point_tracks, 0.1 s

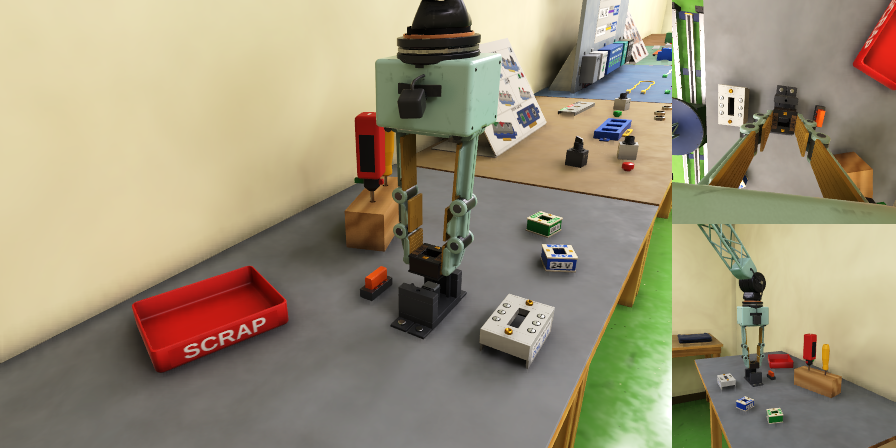R 126 32 636, 5 91 41, -78 -22 58, 42. Base. Camera 393, -6 -91 -41
0: (433.4, 159.3, 0.587)
1: (452.6, 253.5, 0.618)
2: (410.2, 241.9, 0.654)
base: (0.000, 0.000, 0.000)

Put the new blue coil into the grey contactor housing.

0: (433.2, 151.3, 0.583)
1: (448.9, 245.4, 0.617)
2: (413.8, 236.2, 0.647)
